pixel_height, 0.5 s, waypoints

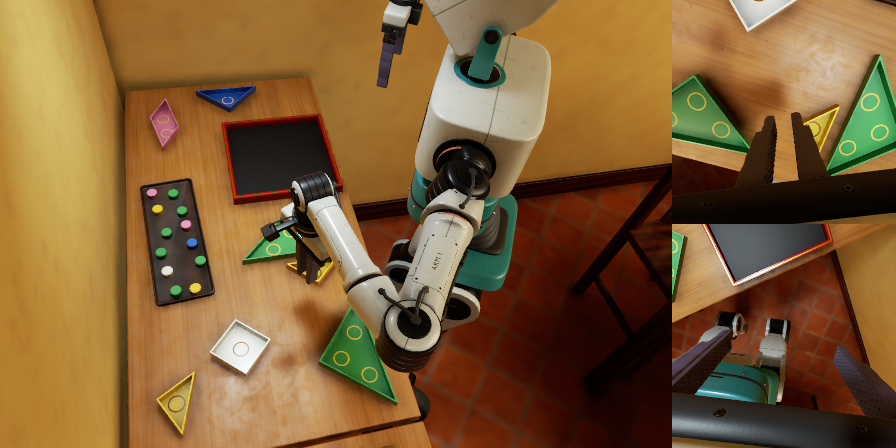R 191 777 1093, 0 100 0, 31 0 95, 128. L 20 974 631, 0 100 1, -64 0 77, 20. Base. Camera 1096, 6 79 62, 100 -8 0

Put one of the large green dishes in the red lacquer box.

R389064318500500500500 L334331052499454500500 B500500500
